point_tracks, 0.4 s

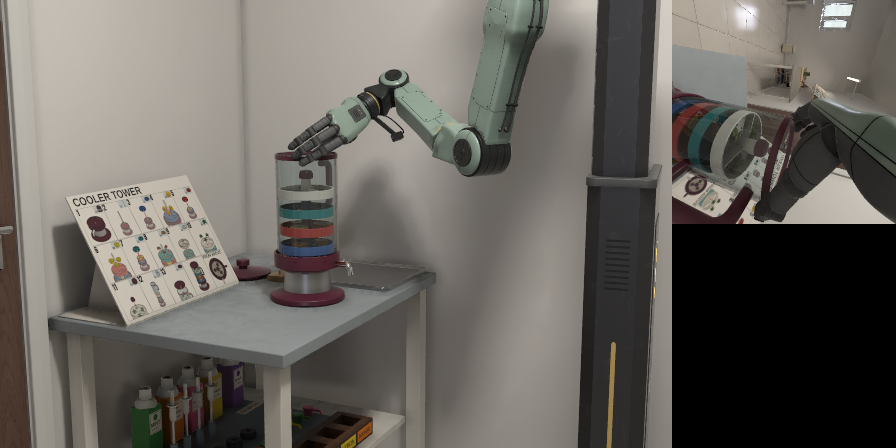R -60 -155 2131, -80 54 26, -19 18 -97, 115, tips 21 -21 143, 27 132 145, 5 132 148, -16 125 146. Camera 548, -1 -98 -17
0: (351.4, 124.5, 2.100)
1: (314.9, 151.3, 2.196)
2: (301.8, 157.6, 2.066)
3: (0.021, -0.021, 0.143)
4: (0.027, 0.132, 0.145)
5: (0.005, 0.132, 0.148)
6: (-0.016, 0.125, 0.146)

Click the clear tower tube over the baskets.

0: (352.1, 124.9, 2.099)
1: (315.6, 151.6, 2.196)
2: (302.5, 158.0, 2.065)
3: (0.018, -0.006, 0.146)
4: (0.026, 0.110, 0.151)
5: (0.006, 0.117, 0.150)
